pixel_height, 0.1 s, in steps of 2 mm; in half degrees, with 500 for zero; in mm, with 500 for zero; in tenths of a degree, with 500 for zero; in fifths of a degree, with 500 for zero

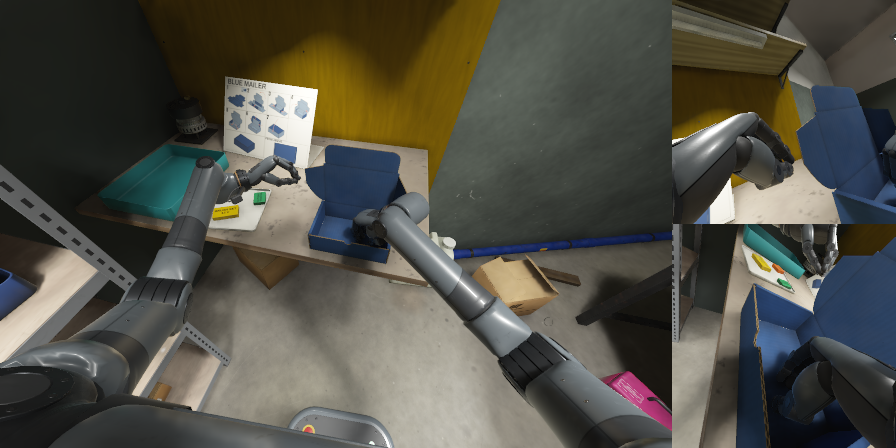R 86 589 469, 0 100 0, -66 0 75, 19, tips 16 28 123, 25 63 124, 6 64 124, -14 66 121. L -126 462 609, 80 57 18, -39 73 -56, 0, tips 16 -41 123, 24 -52 124, 6 -50 124, -13 -51 121. Base. Head 8 48. Camera 1458, 0 74 67, 100 0 0

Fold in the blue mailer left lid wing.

R363242427500500501498t501500501i500502501m500502501r500500500 L300174497497496494501t501496499i500502499m500501500r499499500 B500500500
